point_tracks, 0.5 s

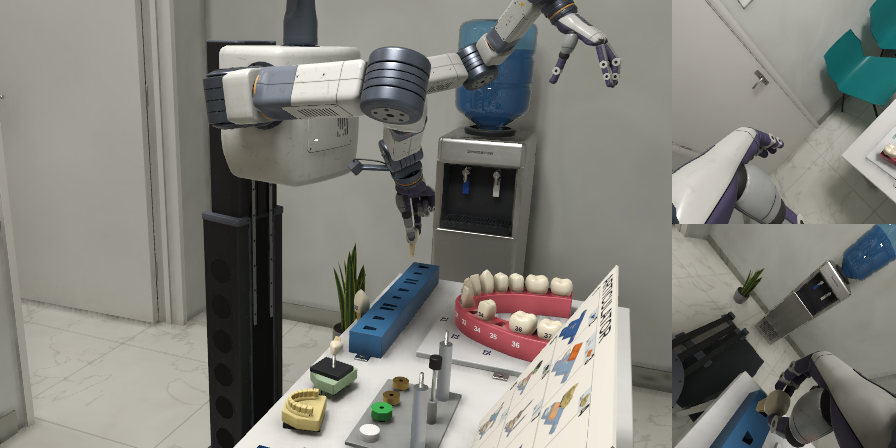R 168 16 1469, 15 96 22, 24 -26 94, 27, tips 15 26 125, 24 68 125, 7 67 125, -10 41 61, -22 40 55. L 522 -306 1424, -2 96 27, -83 -17 54, 96, tips 15 12 123, 21 -106 124, 4 -106 125, -13 -107 122, -28 -104 102. Base. Camera 534, 2 -96 -27
0: (404.8, 176.7, 1.443)
1: (410.2, 233.2, 1.447)
2: (413.1, 227.5, 1.491)
3: (0.015, 0.026, 0.125)
4: (0.024, 0.068, 0.125)
5: (0.007, 0.067, 0.125)
6: (-0.010, 0.041, 0.061)
7: (-0.022, 0.040, 0.055)
10: (587.8, 19.6, 1.392)
11: (553.5, 77.3, 1.455)
12: (609.5, 80.2, 1.393)
13: (0.015, 0.012, 0.123)
14: (0.021, -0.106, 0.124)
15: (0.004, -0.106, 0.125)
16: (-0.013, -0.107, 0.122)
17: (-0.028, -0.104, 0.102)
base: (0.000, 0.000, 0.000)

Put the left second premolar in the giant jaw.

0: (424.1, 163.1, 1.383)
1: (421.5, 221.7, 1.389)
2: (433.2, 219.7, 1.406)
3: (0.015, 0.033, 0.123)
4: (0.023, 0.066, 0.125)
5: (0.006, 0.063, 0.124)
6: (-0.010, 0.042, 0.057)
7: (-0.022, 0.041, 0.053)
10: (587.9, 19.6, 1.392)
11: (553.6, 77.2, 1.456)
12: (609.5, 80.1, 1.393)
